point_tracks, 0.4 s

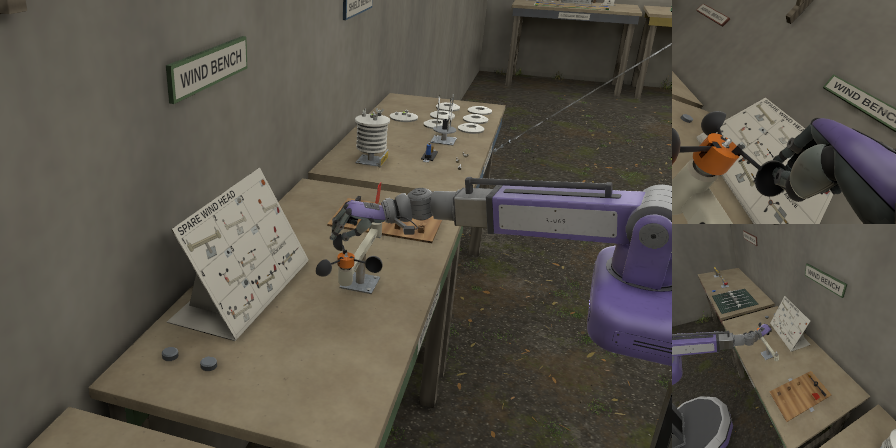R 2 33 1680, -67 69 27, -74 -56 -38, 0, tips 15 42 121, 24 58 122, 5 51 123, -8 29 64, -17 31 56. Base. Camera 938, 2 -90 -44
0: (368.0, 202.6, 1.648)
1: (338.7, 238.0, 1.684)
2: (332.9, 233.6, 1.676)
3: (0.015, 0.042, 0.121)
4: (0.024, 0.058, 0.122)
5: (0.005, 0.051, 0.123)
6: (-0.008, 0.029, 0.064)
7: (-0.017, 0.031, 0.056)
base: (0.000, 0.000, 0.000)

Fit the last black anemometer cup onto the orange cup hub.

0: (365.7, 203.2, 1.653)
1: (336.7, 239.3, 1.684)
2: (331.0, 235.1, 1.676)
3: (0.011, 0.054, 0.115)
4: (0.023, 0.053, 0.121)
5: (0.005, 0.041, 0.117)
6: (-0.008, 0.029, 0.063)
7: (-0.016, 0.031, 0.058)
